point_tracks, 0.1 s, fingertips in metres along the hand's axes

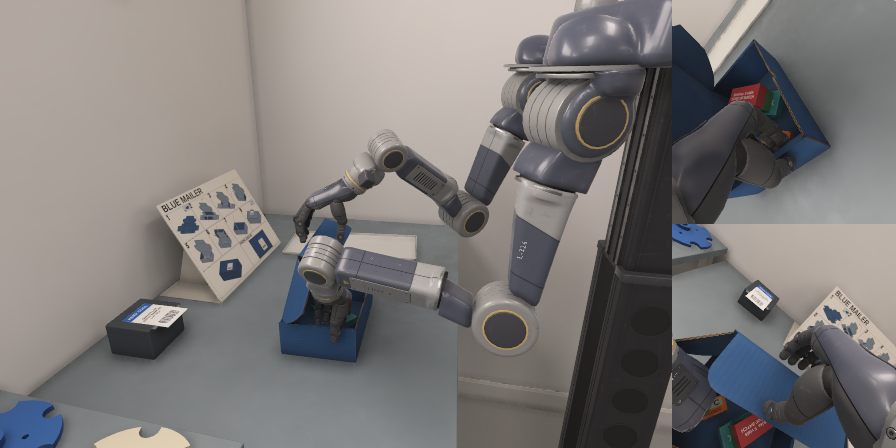R -35 32 930, -11 93 36, -98 -16 10, 58, tips 15 10 124, 21 82 125, 4 83 126, -13 83 122, -27 86 109. L 1 231 898, -8 95 30, -23 28 -93, 4, tips 15 -36 124, 19 -54 126, 4 -55 125, -13 -54 122, -28 -53 109. Base. Camera 1388, -3 -94 -35
0: (324.8, 184.6, 0.887)
1: (336.7, 240.7, 0.926)
2: (301.4, 234.8, 0.934)
3 thumb: (0.015, 0.010, 0.124)
4 index: (0.021, 0.082, 0.125)
5 middle: (0.004, 0.083, 0.126)
6 ring: (-0.013, 0.083, 0.122)
7 little: (-0.027, 0.086, 0.109)
10: (340.1, 281.1, 0.862)
11: (334.2, 336.4, 0.887)
12: (336.8, 330.5, 0.909)
13 thumb: (0.015, -0.036, 0.124)
14 index: (0.019, -0.054, 0.126)
15 middle: (0.004, -0.055, 0.125)
16 ring: (-0.013, -0.054, 0.122)
17 little: (-0.028, -0.053, 0.109)
base: (0.000, 0.000, 0.000)

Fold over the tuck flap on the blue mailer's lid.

0: (324.2, 185.3, 0.888)
1: (335.8, 241.3, 0.927)
2: (300.8, 235.4, 0.935)
3 thumb: (0.015, 0.011, 0.124)
6 ring: (-0.013, 0.084, 0.122)
10: (340.0, 282.4, 0.863)
11: (334.5, 337.2, 0.890)
12: (336.7, 332.2, 0.908)
13 thumb: (0.017, -0.069, 0.108)
14 index: (0.020, -0.034, 0.117)
15 middle: (0.004, -0.048, 0.122)
16 ring: (-0.013, -0.051, 0.121)
17 little: (-0.027, -0.051, 0.108)
